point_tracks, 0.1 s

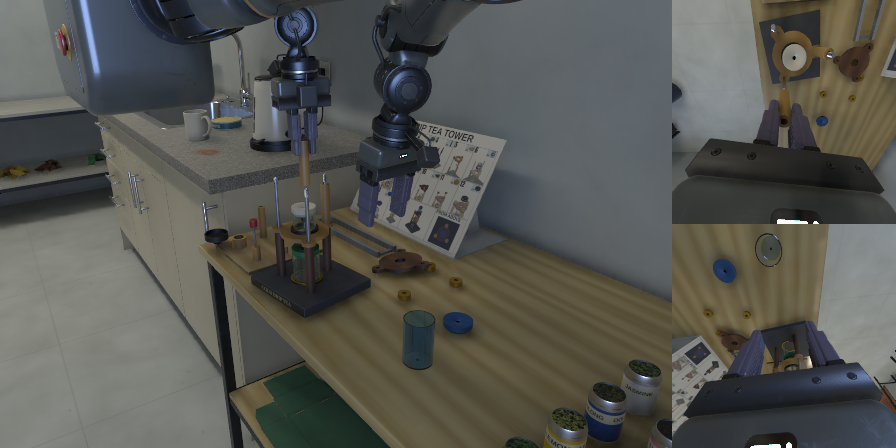R 75 -19 843, -9 86 50, -79 24 -56, 58. L -59 -140 948, 2 92 38, 93 -16 33, 18. Base. Camera 1312, -2 -93 -38
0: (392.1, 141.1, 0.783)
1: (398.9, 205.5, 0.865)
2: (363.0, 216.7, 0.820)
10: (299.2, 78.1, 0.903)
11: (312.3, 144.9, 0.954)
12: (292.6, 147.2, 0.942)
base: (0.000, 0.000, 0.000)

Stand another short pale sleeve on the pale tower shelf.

0: (392.1, 141.1, 0.783)
1: (398.9, 205.5, 0.865)
2: (363.0, 216.7, 0.821)
10: (299.3, 80.8, 0.905)
11: (310.8, 147.5, 0.955)
12: (295.2, 149.4, 0.946)
